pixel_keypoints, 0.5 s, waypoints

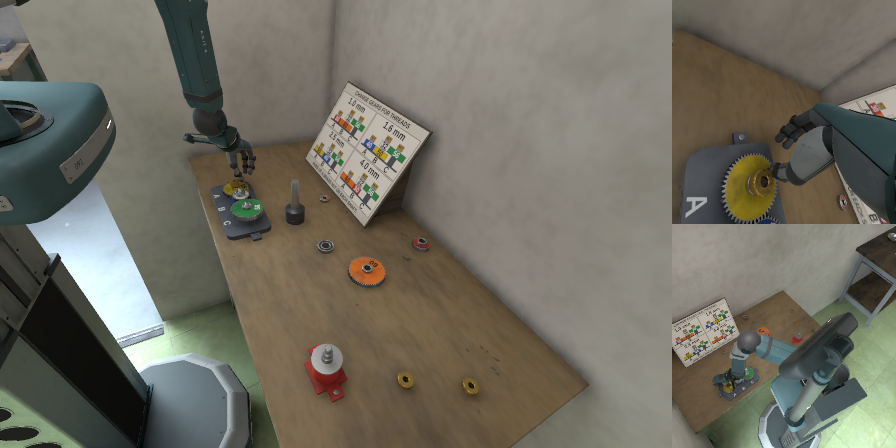R -282 -154 955, -3 78 63, 31 -59 75, 29, tips 10 25 123, 24 69 125, 6 70 125. Base. Camera 571, 8 -77 -64

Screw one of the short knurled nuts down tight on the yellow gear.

R408371498406432496417420502t511494502i500500500m500500500 B500500501
